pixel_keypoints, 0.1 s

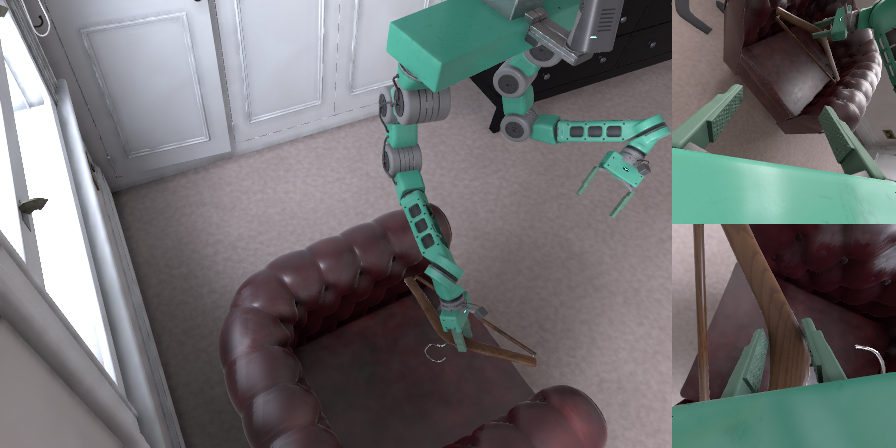R 355 326 1527, 32 84 43, -44 54 -72, 45. L 748 -62 1593, -55 82 14, -83 -55 -1, 104. Base. Camera 1661, 4 -60 -80

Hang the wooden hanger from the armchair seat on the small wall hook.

R608623473621668469616688471 L785414500 B500500500
